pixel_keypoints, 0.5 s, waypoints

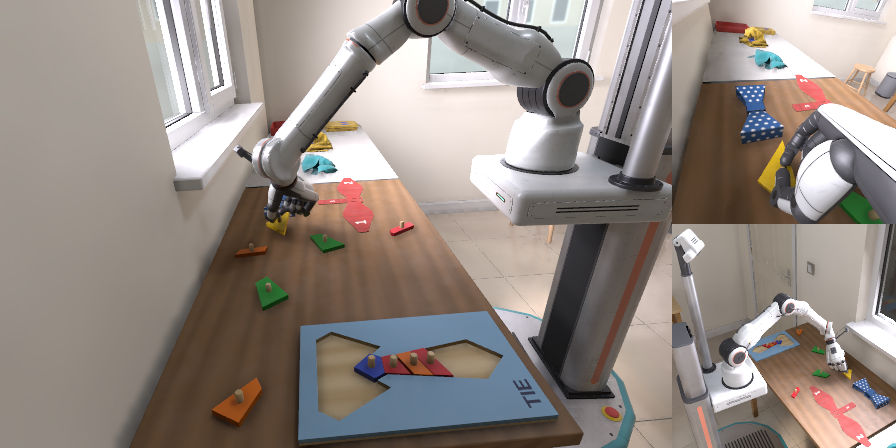R -163 -20 1041, -34 72 61, 53 -39 76, 0, tips 24 51 155, 26 78 157, 9 62 91, -14 59 81, -31 59 74. Base. Camera 476, -4 -90 -43

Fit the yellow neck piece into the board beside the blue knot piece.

R455434488441485486445481487t501503498i500496498m500501501r500501500l501499501 B500500500
